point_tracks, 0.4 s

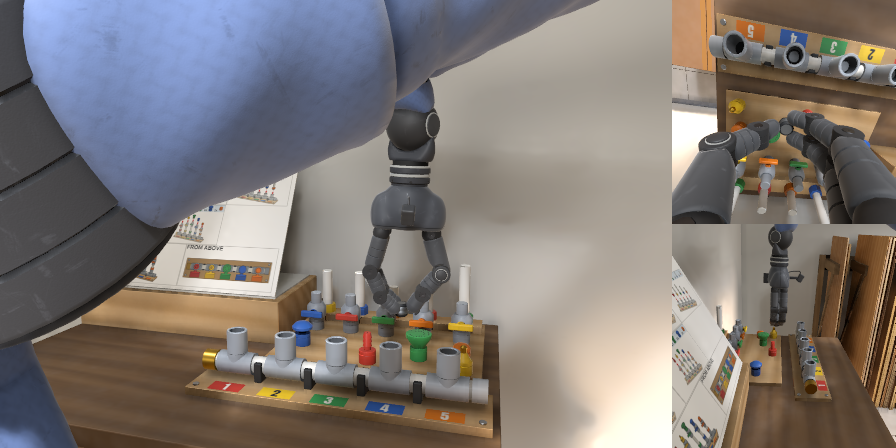R 103 116 797, -3 99 15, -98 -6 19, 8, tips 0 -17 176, 15 13 177, -15 14 178. Camera 1168, -1 -99 -14
0: (406.4, 221.3, 0.778)
1: (411.5, 299.4, 0.794)
2: (393.2, 297.8, 0.799)
3: (0.000, -0.017, 0.176)
4: (0.015, 0.013, 0.177)
5: (-0.015, 0.014, 0.178)

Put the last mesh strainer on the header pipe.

0: (444.5, 212.2, 0.693)
1: (446.1, 299.9, 0.708)
2: (431.2, 298.5, 0.712)
3: (0.000, -0.009, 0.173)
4: (0.015, 0.007, 0.175)
5: (-0.015, 0.008, 0.175)
